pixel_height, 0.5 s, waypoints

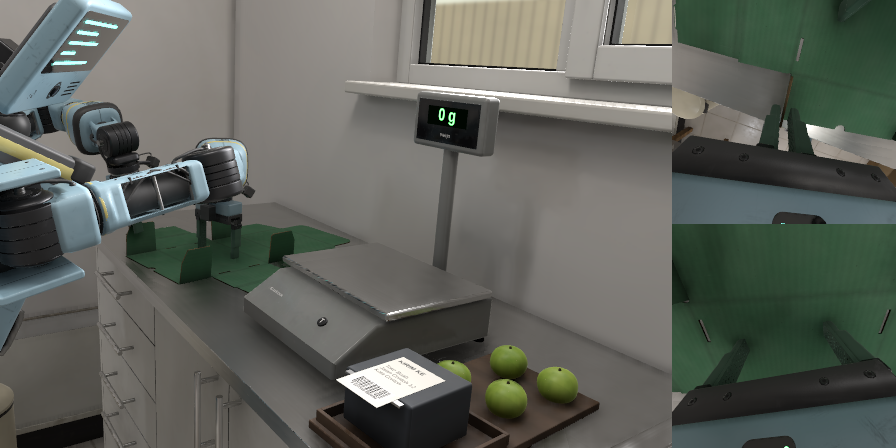R -259 449 1444, 0 100 0, 82 0 -58, 99. L -446 396 1410, 13 98 12, 70 -1 -71, 12. Base. Camera 464, 1 25 97, 100 -5 0

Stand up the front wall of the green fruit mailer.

R217253002499500501501 L135225068500500500491 B500500500
